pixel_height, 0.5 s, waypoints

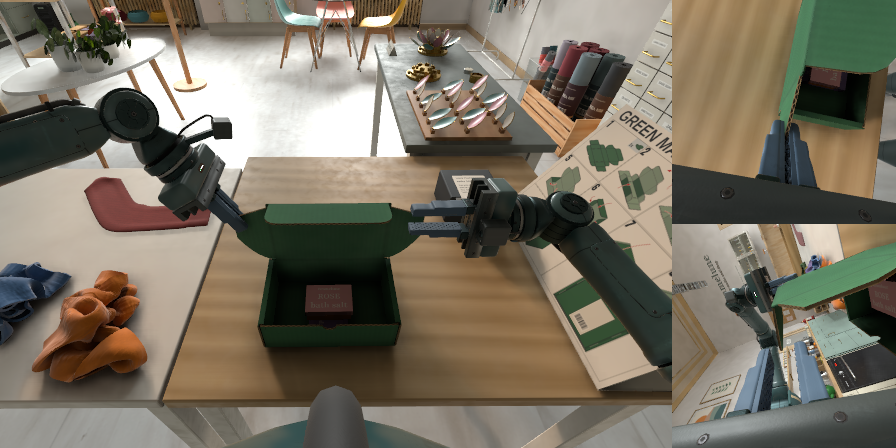R 120 325 356, -100 0 -1, 1 99 -14, 22. L -157 365 395, 50 86 1, 1 0 -100, 2. Base. Head 0 43. Camera 527, 0 68 73, 100 0 0

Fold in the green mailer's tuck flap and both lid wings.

R428214202556468473506 L238221163500500500498
